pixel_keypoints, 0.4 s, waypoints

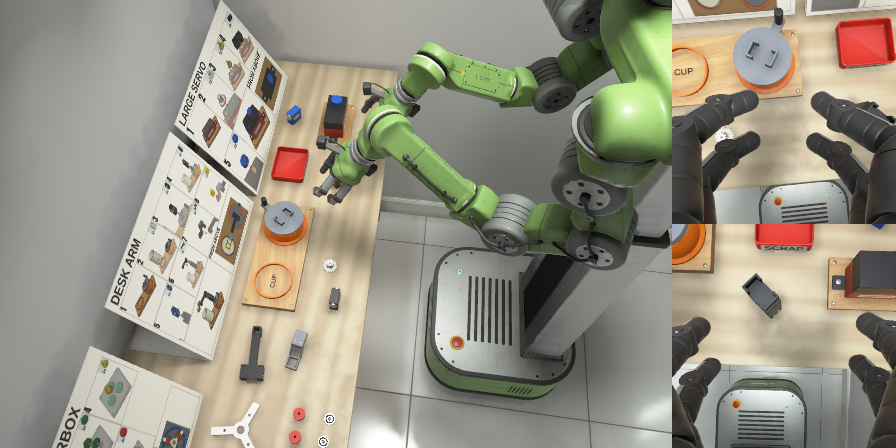R 82 -221 1404, -45 41 80, 9 -86 49, 108, tips 18 -62 146, 18 62 147, -18 62 147, -18 -62 147. L -18 -91 1307, -46 33 82, 26 -84 48, 38, tips 18 27 147, 18 -27 146, -18 -27 146, -18 27 146. Base. Camera 1276, -3 -50 -86

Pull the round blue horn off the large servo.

R560318500531395499535328501t500500500i500501500m500501500r500499500 L517404500494420501488455499t500500500i500500500m500500500r500500500 B521490371
